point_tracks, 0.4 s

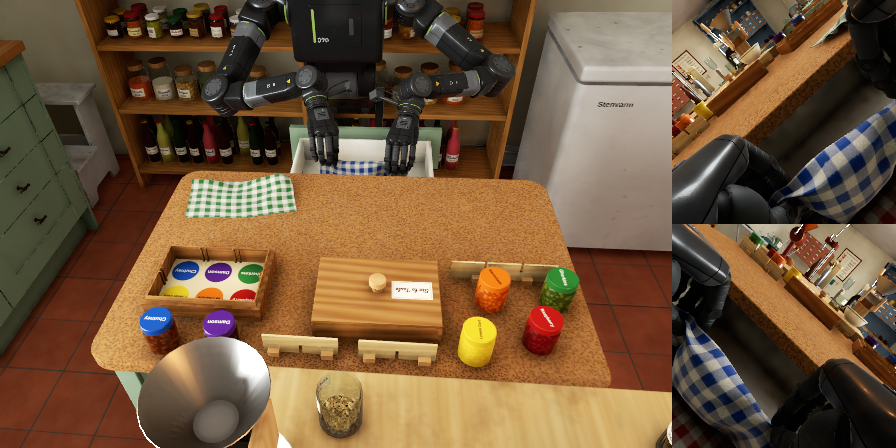R -10 -170 1359, 10 92 37, 20 35 -91, 0, tips 15 44 123, 19 57 126, 4 56 125, -13 50 122, -28 52 109. L 148 -145 1346, -7 92 39, 30 -35 88, 0, tips 16 -46 122, 22 -58 125, 4 -56 125, -13 -52 122, -28 -53 109. Base. Camera 1590, -3 -75 -66
0: (326.5, 113.6, 1.314)
1: (330.6, 158.1, 1.368)
2: (332.1, 159.8, 1.350)
3: (0.015, 0.044, 0.123)
4: (0.019, 0.057, 0.126)
5: (0.004, 0.056, 0.125)
6: (-0.013, 0.050, 0.122)
7: (-0.028, 0.052, 0.109)
10: (396.8, 122.3, 1.299)
11: (392.3, 166.8, 1.355)
12: (390.7, 168.7, 1.337)
13: (0.016, -0.046, 0.122)
14: (0.022, -0.058, 0.125)
15: (0.004, -0.056, 0.125)
16: (-0.013, -0.052, 0.122)
17: (-0.028, -0.053, 0.109)
base: (0.000, 0.000, 0.000)

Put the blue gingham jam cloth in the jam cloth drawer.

0: (327.8, 116.2, 1.334)
1: (331.7, 159.6, 1.391)
2: (333.2, 161.5, 1.372)
3: (0.019, 0.068, 0.110)
4: (0.020, 0.039, 0.119)
5: (0.005, 0.048, 0.121)
10: (396.4, 124.2, 1.317)
11: (392.1, 167.9, 1.374)
12: (390.5, 169.9, 1.356)
13: (0.019, -0.069, 0.110)
14: (0.020, -0.041, 0.118)
15: (0.004, -0.049, 0.122)
16: (-0.013, -0.053, 0.122)
